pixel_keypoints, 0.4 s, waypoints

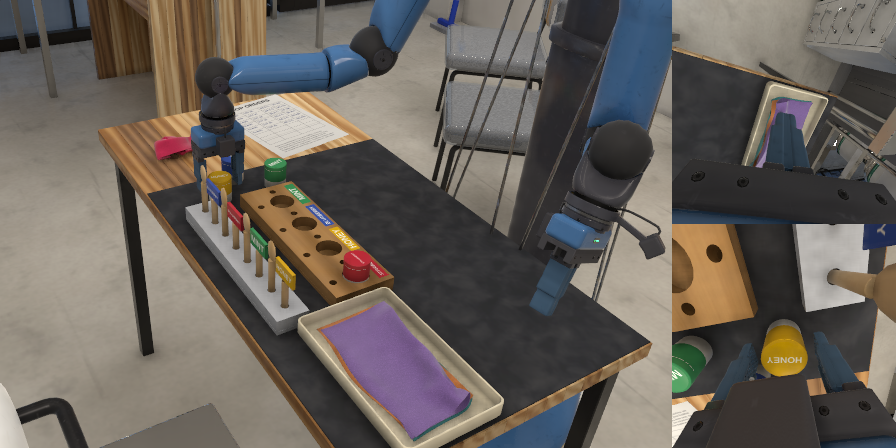R -237 -88 1444, -6 83 55, -85 25 -47, 68. L 280 107 951, -35 90 27, -65 -3 -76, 0. Base. Camera 790, 6 -83 -56

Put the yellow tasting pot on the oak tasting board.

R382355501401428499367441502 B500500500
